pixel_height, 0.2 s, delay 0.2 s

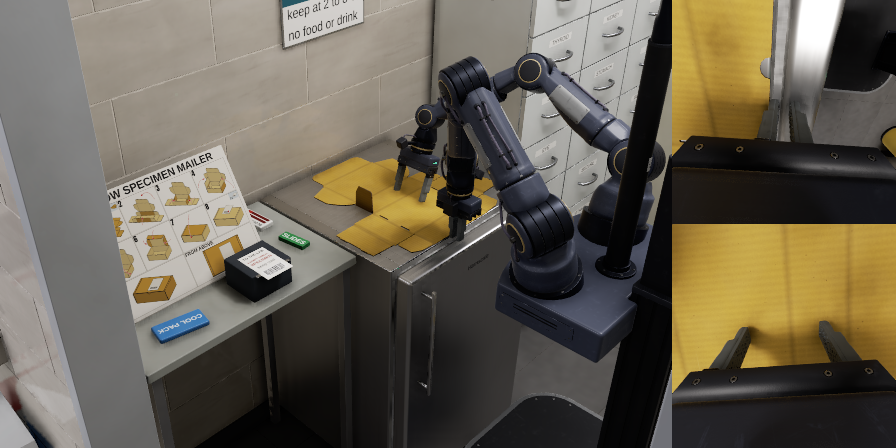R 186 1105 1922, -25 94 -24, -69 0 72, 84. L 292 1112 1707, 0 100 -1, 70 -1 -72, 13. Base. Camera 1122, -1 53 85, 100 2 0

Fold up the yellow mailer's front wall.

R409195006500500500501 L454227025501500500501 B500500500
